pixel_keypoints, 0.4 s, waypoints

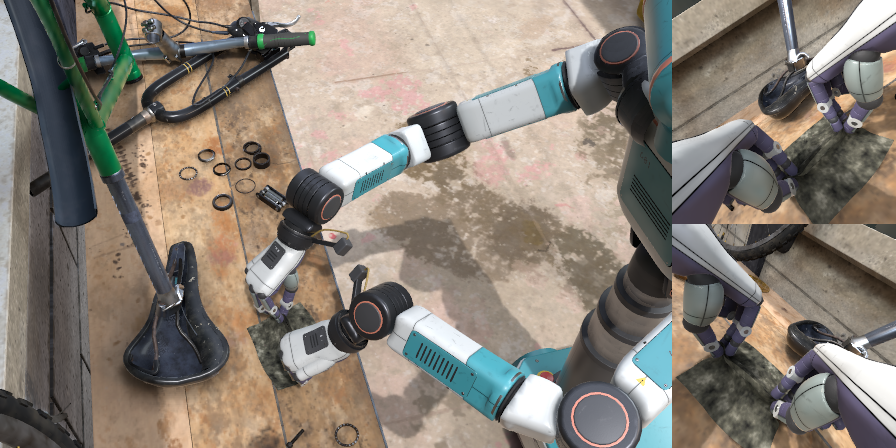R -98 152 1273, 7 75 66, -81 43 -41, 0, tips 15 41 123, 24 52 120, 5 51 124, -8 28 68, -17 30 58. L -54 226 1209, -7 53 85, 98 -14 16, 0, tips 15 -39 123, 24 -52 120, 6 -50 124, -8 -28 66, -17 -31 57. Camera 1845, 0 -65 -76

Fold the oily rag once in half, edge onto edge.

R434547491448619492437629491t501509497i499497499m501494498r500500497l501501502 L468653489472697490460700490t501491497i499502500m500506497r500499499l500500503
